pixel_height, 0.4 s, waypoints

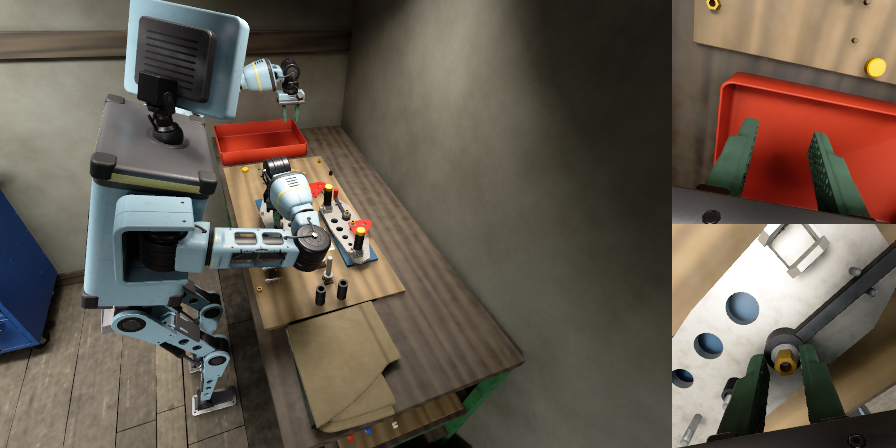R -131 815 912, 0 100 0, -14 0 -99, 25. L -141 700 1455, 0 100 0, -94 0 -33, 40. Base. Camera 903, 6 67 74, 100 -9 0

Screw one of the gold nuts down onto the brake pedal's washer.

R278218089500393500500 B500500500
